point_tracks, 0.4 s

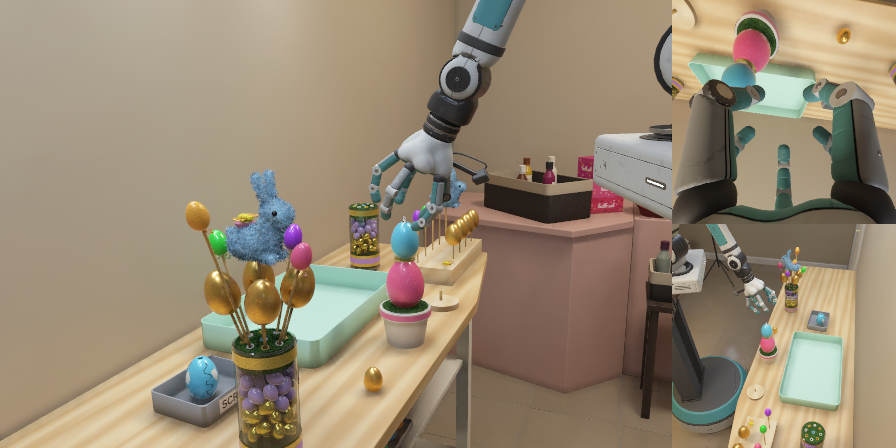R 119 -28 1054, -36 82 44, -90 -19 -38, 80, tips 0 -48 147, 46 -15 147, 28 39 147, -29 39 147, -46 -15 147. Base. Camera 507, -4 -97 -22
0: (429.3, 149.0, 1.001)
1: (424.0, 212.8, 1.073)
2: (376.5, 201.6, 1.034)
3: (0.000, -0.048, 0.147)
4: (0.046, -0.015, 0.147)
5: (0.028, 0.039, 0.147)
6: (-0.029, 0.039, 0.147)
7: (-0.046, -0.015, 0.147)
base: (0.000, 0.000, 0.000)

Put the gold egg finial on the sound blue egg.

0: (413.0, 155.6, 0.966)
1: (409.5, 220.5, 1.039)
2: (366.6, 218.5, 0.980)
4: (0.045, -0.015, 0.147)
